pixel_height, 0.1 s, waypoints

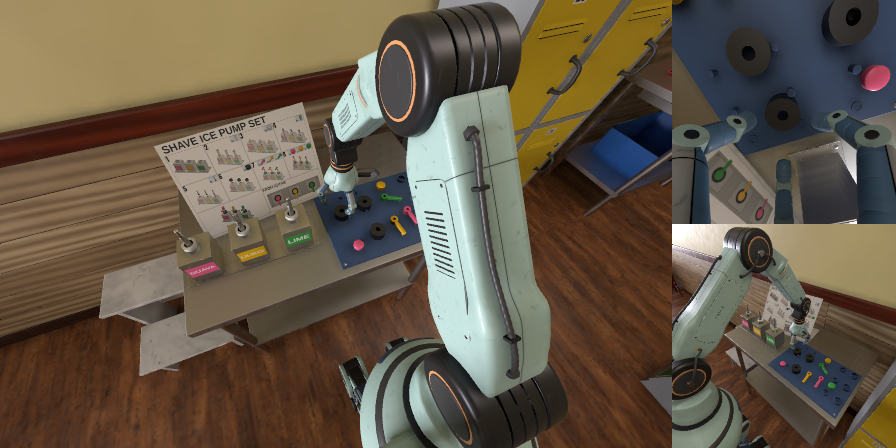R 15 625 493, 0 100 0, -49 -1 -87, 64, tips 0 -40 146, 34 20 146, -35 20 146. Base. Head -21 57. Camera 703, 0 84 55, 100 0 0

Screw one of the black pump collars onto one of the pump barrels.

R341202068501497500501t500500500i500500500m500501500 B501500500 E501499
